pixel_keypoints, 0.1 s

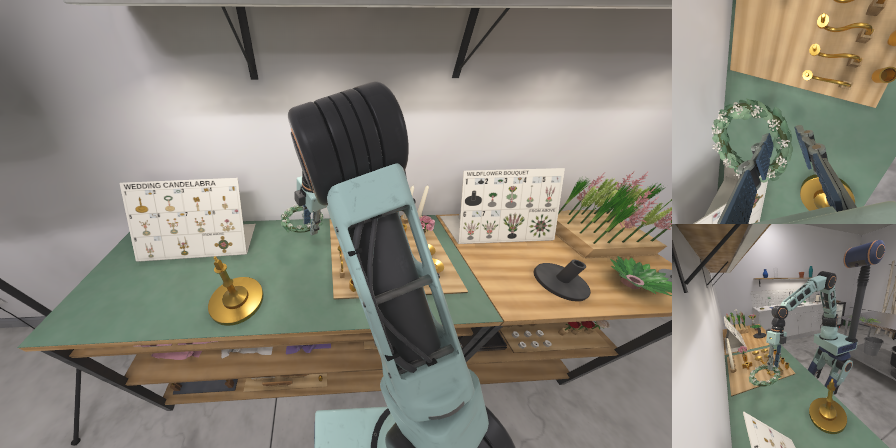R -87 1 767, -13 60 79, 52 72 -46, 40. Base. Camera 676, 0 -77 -64

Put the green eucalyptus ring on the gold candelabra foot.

R460461446457491451464508455
